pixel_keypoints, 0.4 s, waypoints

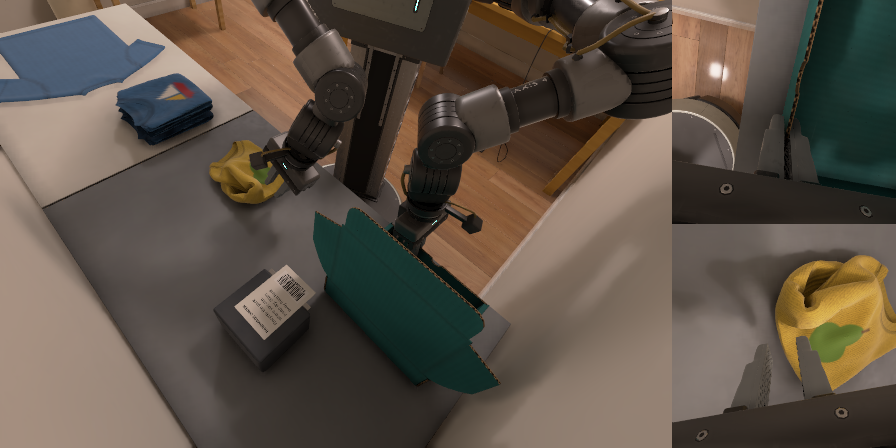R -131 -82 731, -47 37 80, -60 -80 2, 25. L 161 56 692, 2 67 74, -72 53 -45, 3. Base. Camera 625, 10 -56 -82

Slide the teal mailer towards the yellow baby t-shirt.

R445369460438438462423411470 L587478500572545498581533502 B500500500
